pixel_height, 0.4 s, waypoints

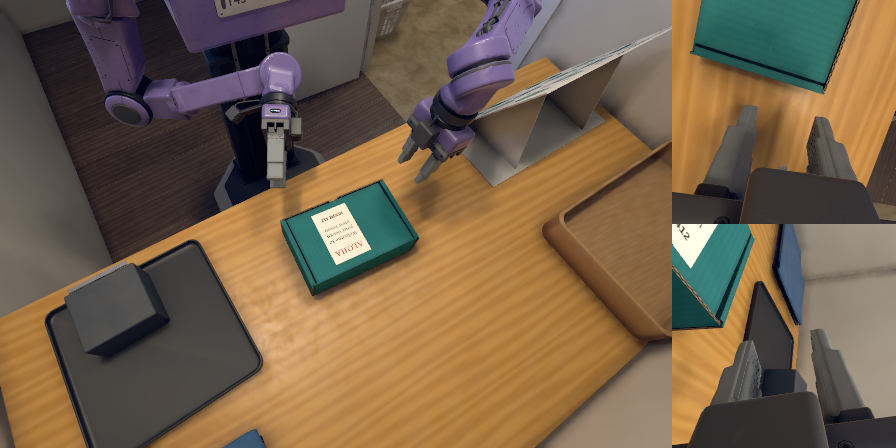R -71 568 356, 2 25 -97, 0 -97 -25, 40. L 183 545 378, -18 98 -10, -55 -2 83, 40. Base. Camera 713, 6 90 42, 100 -7 0

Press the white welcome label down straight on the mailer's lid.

R276177145 L442153182501495501500
